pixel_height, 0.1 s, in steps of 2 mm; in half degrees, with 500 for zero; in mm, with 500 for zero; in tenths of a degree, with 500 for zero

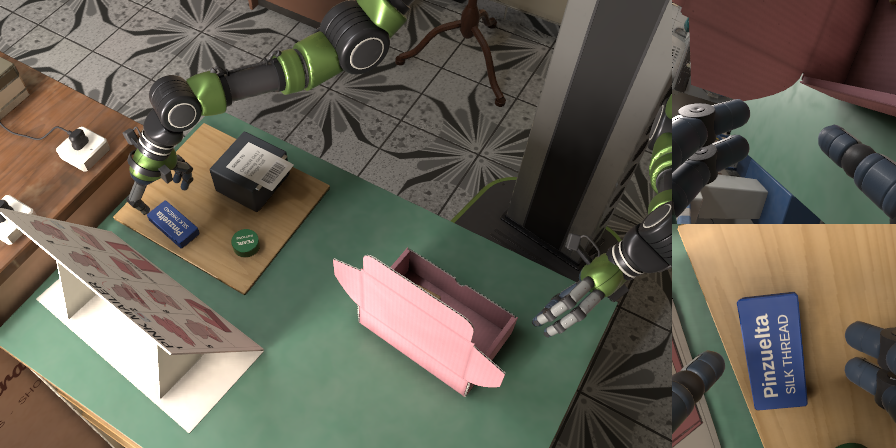R -379 1095 804, -10 99 10, 70 0 72, 70, tips 0 -44 146, 12 43 146, -12 44 146. L 295 1039 494, -79 37 -49, 7 84 54, 40, tips 0 29 145, 12 -28 147, -12 -28 147. Base. Camera 1989, -3 83 55, 100 4 0

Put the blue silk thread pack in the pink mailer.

R162201448500498500499t500500500i500500500m500501500 L544320475500500500501t500500501i500501500m500501500 B500500500
